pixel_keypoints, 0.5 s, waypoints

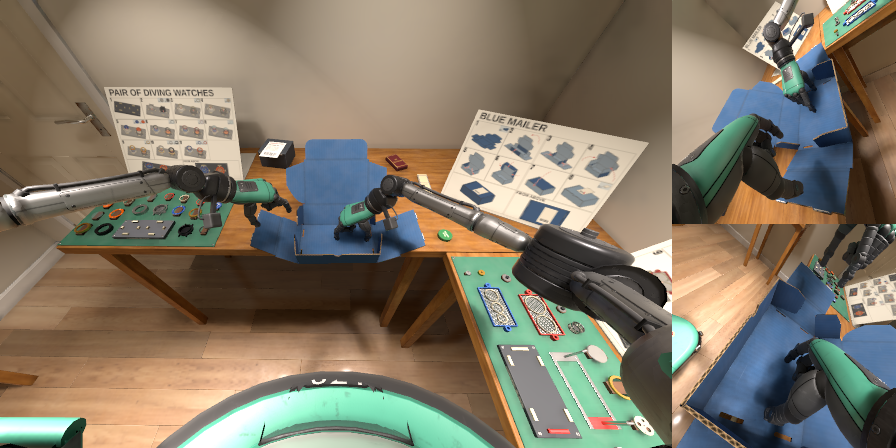R 49 43 696, 3 65 76, -100 -3 7, 52, tips 15 1 124, 15 92 125, 6 44 74, -10 40 66, -21 39 59. L -170 -20 599, 8 51 86, -89 43 -17, 50, tips 15 -4 125, 15 -93 125, 6 -43 74, -10 -40 66, -21 -39 60. Base. Head 0 48. Camera 1449, 0 -66 -75

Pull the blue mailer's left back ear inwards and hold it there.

R516482510525522508506521509t500500500i500497500m500500500r500500500l500500500 L445443548447476564462473547t500485500i500519500m500500500r500500500l500500500 B500500500
